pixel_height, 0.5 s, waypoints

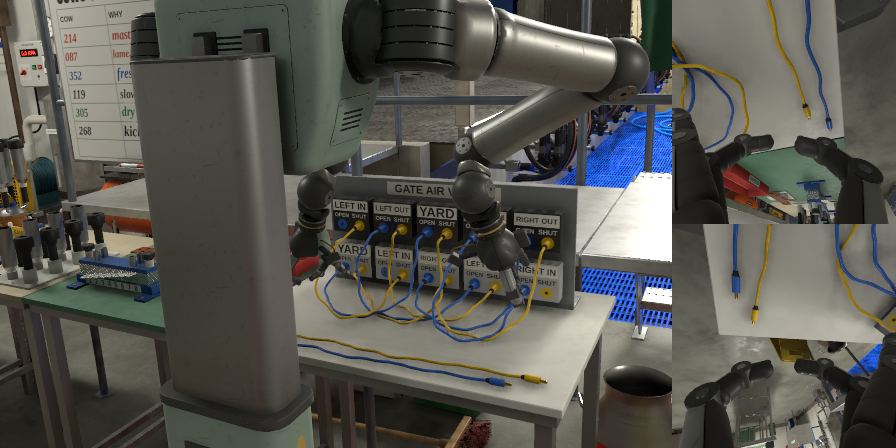R 320 507 1237, 39 92 8, 19 -17 97, 21, tips 0 -20 129, 23 103 129, 0 18 131, -23 103 129. L -103 539 1473, -18 95 26, -82 1 -57, 21, tips 0 20 129, 23 -101 131, 0 -18 130, -23 -100 132. Base. Camera 668, -2 27 96, 100 6 0

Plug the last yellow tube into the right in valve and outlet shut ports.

R523344075493536500501t500499500i500500500m500500500r500500501 L278318040501468508501t500501500i500498498m500500501r500496496 B500500500
